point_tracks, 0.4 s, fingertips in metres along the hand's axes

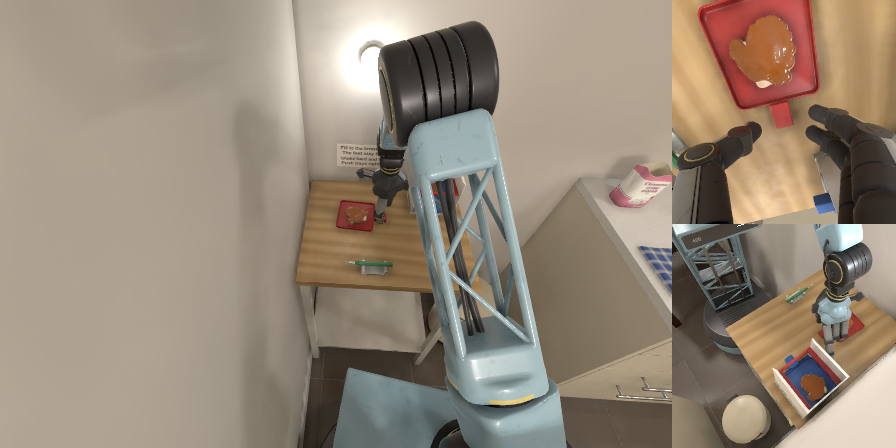R 167 -49 1027, 5 63 78, 43 -72 55, 60, tips 0 -43 176, 30 40 178, 0 40 178, -30 125 157. Camera 811, 0 -64 -77
0: (387.1, 182.9, 0.934)
1: (380.0, 216.8, 1.005)
2: (387.9, 200.8, 1.049)
3 thumb: (0.000, -0.043, 0.176)
4 index: (0.030, 0.040, 0.178)
5 middle: (0.000, 0.040, 0.178)
6 ring: (-0.030, 0.125, 0.157)

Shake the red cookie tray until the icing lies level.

0: (386.8, 189.1, 0.956)
1: (380.9, 219.7, 1.034)
2: (386.6, 207.9, 1.066)
3 thumb: (0.000, -0.031, 0.176)
4 index: (0.030, 0.029, 0.178)
5 middle: (0.000, 0.028, 0.178)
